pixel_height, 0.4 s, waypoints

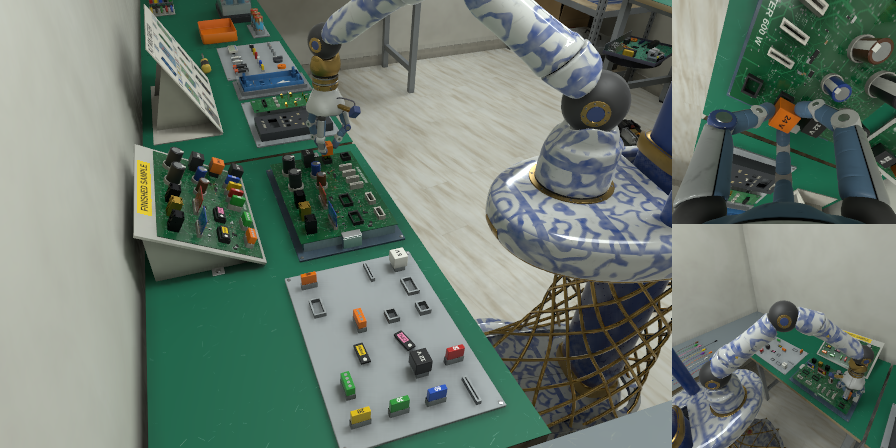R -36 624 1108, -2 100 -1, -95 -2 -30, 27, tips 0 -20 146, 20 11 146, -20 10 147. Base. Camera 697, -1 62 79, 100 2 0

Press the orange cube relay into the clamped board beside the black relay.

R326147063500499500485t500503499i493498497m510497497 B500500500
